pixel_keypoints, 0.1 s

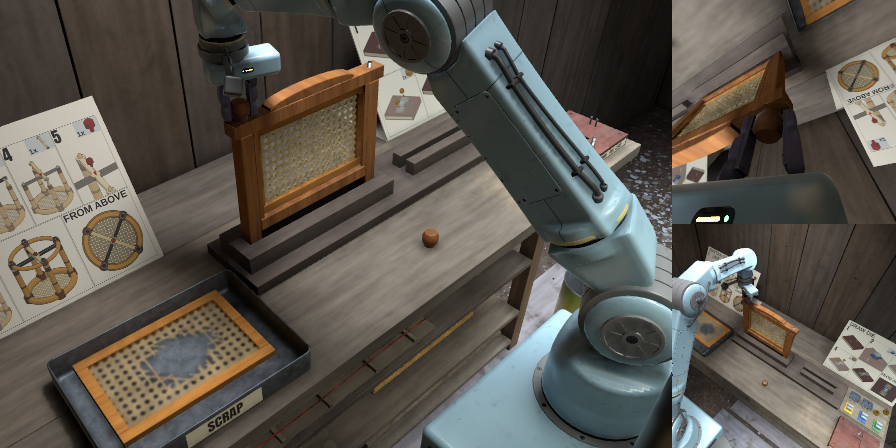R -157 -167 960, -1 78 62, -89 28 -36, 29. Base. Camera 779, 0 -78 -63

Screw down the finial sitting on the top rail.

R386213508400329497387328516 B500500500
